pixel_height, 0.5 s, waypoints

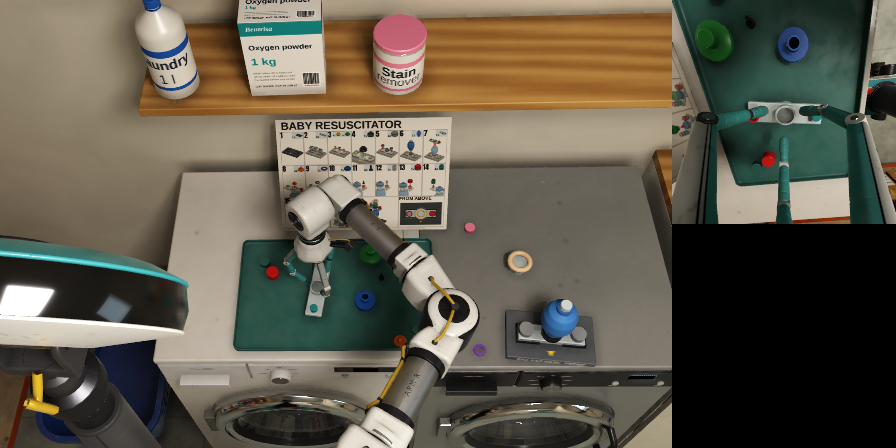R -103 1493 797, 0 100 0, -60 0 -80, 55, tips 0 -34 200, 29 17 199, -30 17 200. Base. Camera 1564, -3 84 54, 100 4 0

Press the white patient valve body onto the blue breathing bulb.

R317285044500500500501t500500500i500500500m500501500 B500500500
